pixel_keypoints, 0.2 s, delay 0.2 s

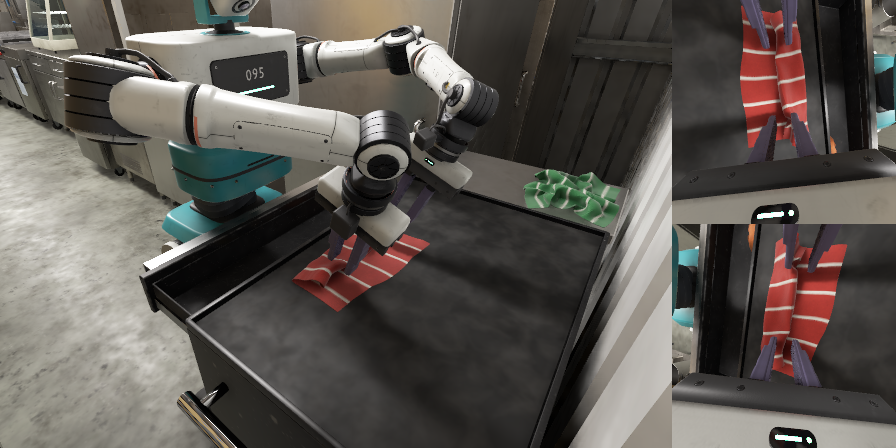R 12 60 626, -16 57 81, 73 62 -30, 27. L 108 2 719, -40 74 54, -73 -61 29, 27. Base. Camera 1382, 0 -85 -53

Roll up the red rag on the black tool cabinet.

R509462499494527494517552481 L576402502542478496565498485
